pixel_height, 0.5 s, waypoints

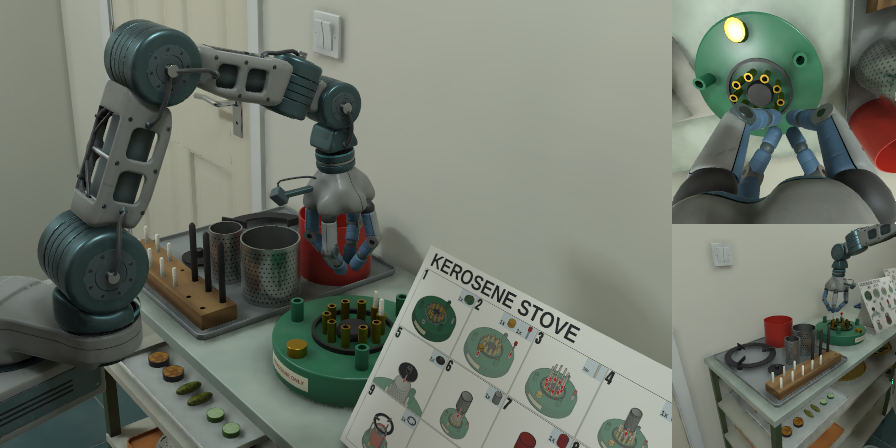R 23 589 1218, 10 99 3, 37 -7 93, 16, tips 0 -18 157, 17 0 157, 0 18 158, -17 0 158. Camera 752, 1 40 92, 100 -2 0

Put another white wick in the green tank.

R240219192496467506499t500500500i500500500m500500500r501500500
